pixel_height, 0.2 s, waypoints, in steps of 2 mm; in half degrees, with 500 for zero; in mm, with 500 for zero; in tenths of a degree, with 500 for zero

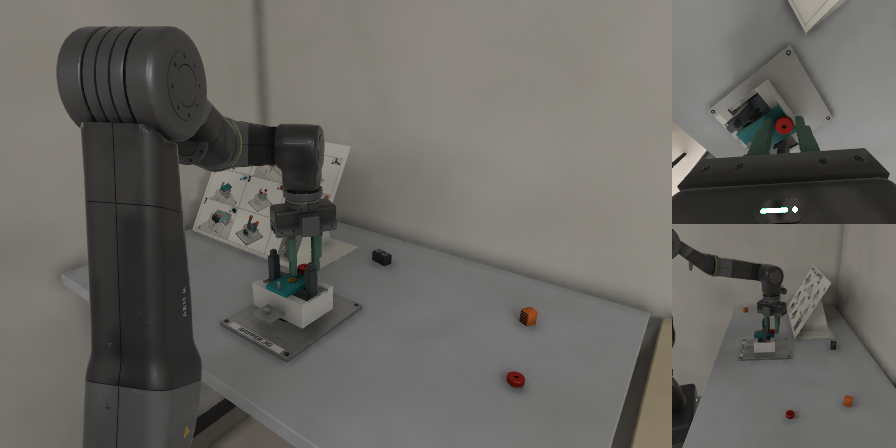R -58 390 769, 0 100 0, 93 0 37, 32. Base. Camera 1284, 0 37 93, 100 0 0

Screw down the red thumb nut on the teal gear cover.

R303265447501446499500
